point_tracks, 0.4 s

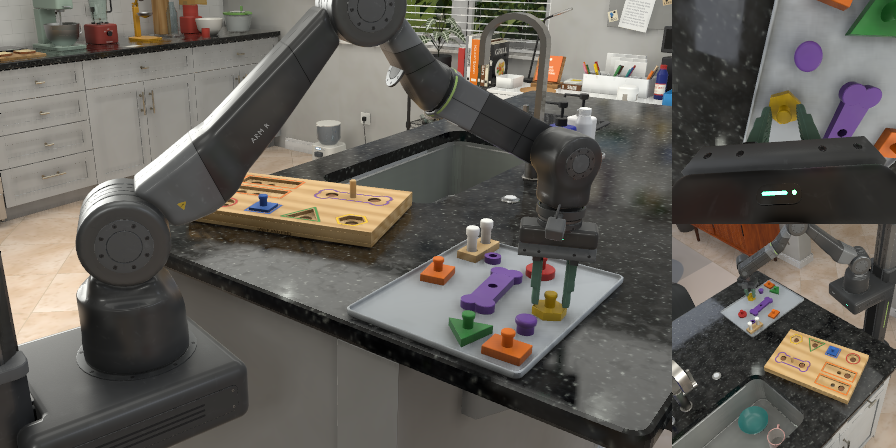R 333 113 1106, 0 94 35, -96 -10 26, 34. Base. Camera 531, -1 -94 -35
0: (558.2, 223.4, 1.063)
1: (568.1, 298.0, 1.098)
2: (531.8, 293.7, 1.113)
base: (0.000, 0.000, 0.000)

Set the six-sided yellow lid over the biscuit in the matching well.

0: (558.2, 223.4, 1.063)
1: (556.7, 296.6, 1.103)
2: (543.1, 295.0, 1.108)
